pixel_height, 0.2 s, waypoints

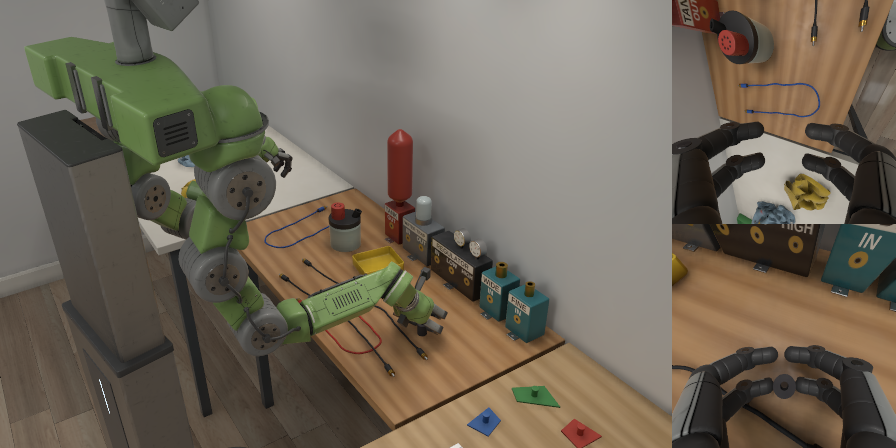R 174 1033 1280, 37 79 49, 80 -1 -60, 6, tips 18 -13 131, 18 9 131, -18 19 131, -18 -19 131. L -216 838 1683, 20 93 32, -77 35 -53, 40, tips 18 28 131, 18 -28 131, -18 -28 131, -18 28 131. Base. Camera 1061, -2 51 86, 100 5 0

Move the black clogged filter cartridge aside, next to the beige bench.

R426319028500500500494t500503500i500495500m500499500r500501500 L272179223500500500501t500500500i500500500m500500500r500500500
